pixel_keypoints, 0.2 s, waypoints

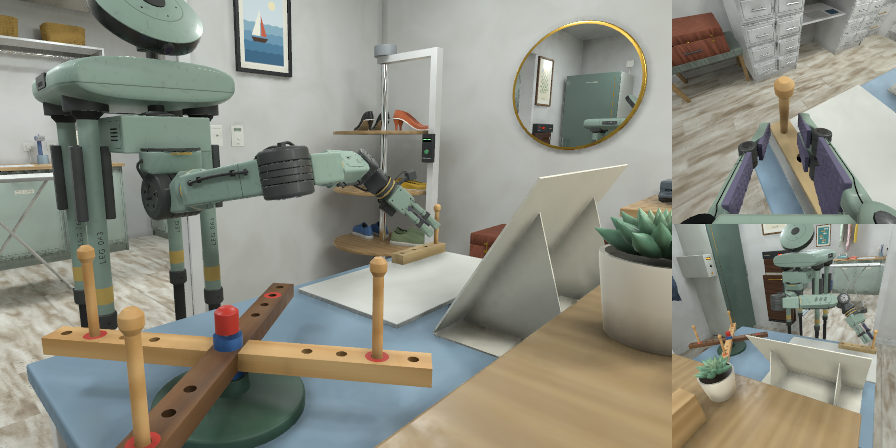R 244 3 1217, 74 60 31, 25 18 -95, 34. Base. Camera 315, 0 -98 -19

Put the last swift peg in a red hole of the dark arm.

R565464506592503501599507510 B500500500
